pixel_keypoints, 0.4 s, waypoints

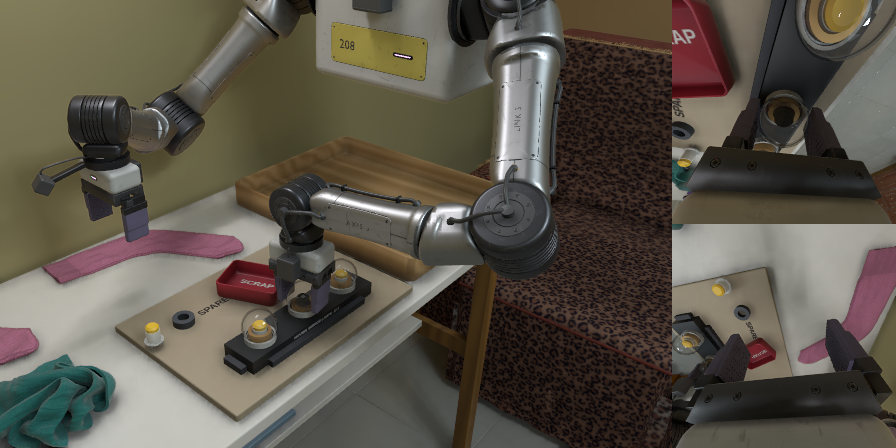R -355 -5 1041, -1 88 48, -76 -32 57, 94. L -55 118 1055, -1 88 48, 86 25 -44, 56. Base. Camera 683, 1 -88 -48

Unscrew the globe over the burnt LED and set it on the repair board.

R271392500 L465512500486599527445612474
